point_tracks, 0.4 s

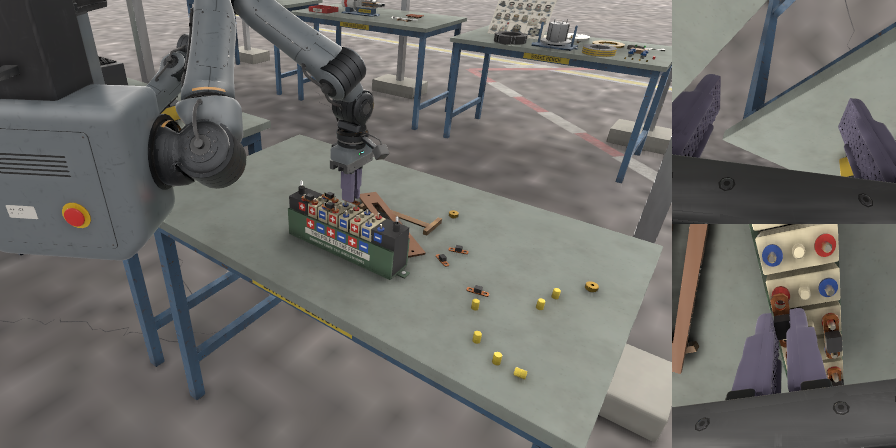R 34 -69 1111, -1 85 52, -62 41 -67, 12. L -385 -346 1483, 1 61 79, -100 -3 4, 94. Base. Camera 660, 1 -85 -52
0: (351.1, 143.7, 1.049)
1: (354.0, 190.4, 1.122)
2: (345.7, 195.5, 1.101)
10: (199.8, 76.1, 1.388)
11: (190.5, 109.1, 1.485)
12: (227.3, 110.0, 1.481)
base: (0.000, 0.000, 0.000)

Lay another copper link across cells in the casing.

0: (351.3, 147.5, 1.053)
1: (352.7, 194.7, 1.122)
2: (347.5, 197.9, 1.109)
